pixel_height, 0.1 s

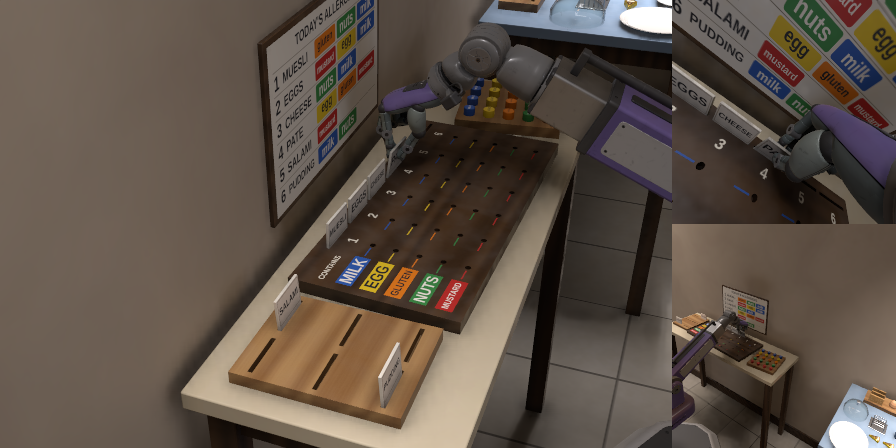R 85 687 1306, -10 99 4, -90 -11 42, 0, tips 16 39 122, 24 54 121, 7 54 122, -8 29 64, -17 31 56. Base. Camera 742, -1 54 84, 100 2 0

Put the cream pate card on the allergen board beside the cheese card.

R393153049498500491501t502514495i499495499m499494497r500500498l501500501 B500500500
